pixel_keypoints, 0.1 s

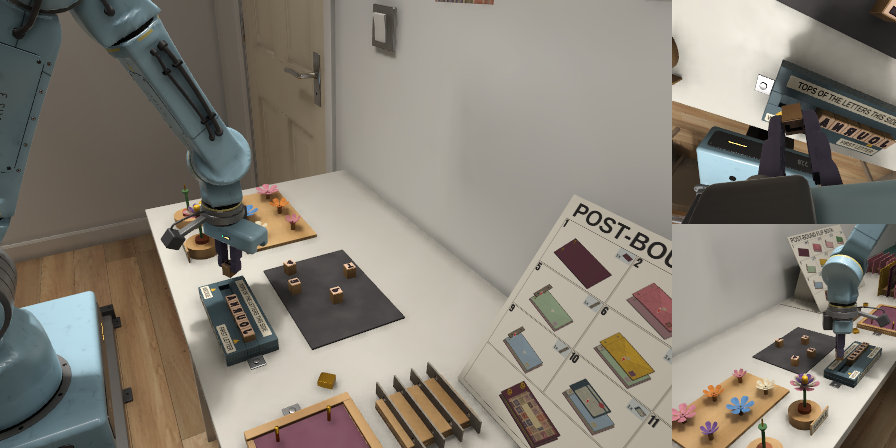R -189 62 850, -6 84 53, 86 32 -41, 17. Camera 549, -1 -87 -49

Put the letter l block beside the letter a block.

R386467488379558477397562492
